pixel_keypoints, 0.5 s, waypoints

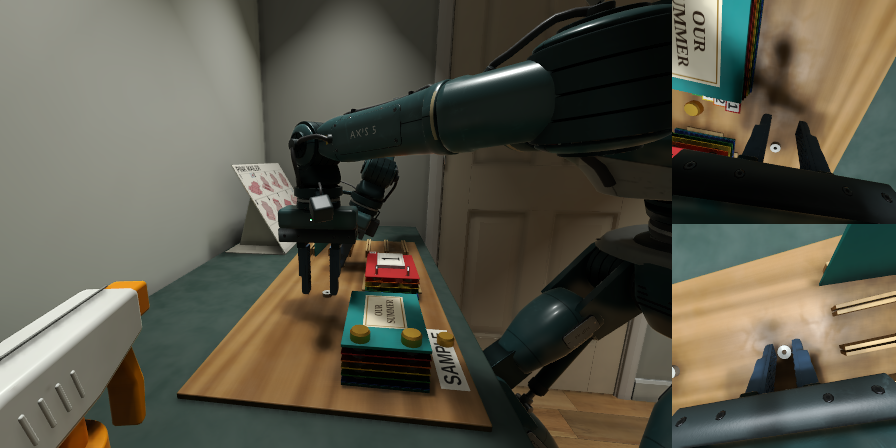R 11 78 690, -37 90 24, 14 -20 97, 21. L -24 94 475, 1 98 21, -99 -2 13, 32. Base. Camera 887, 0 -98 -21

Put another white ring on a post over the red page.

R526472489505549498506542484 L482474500
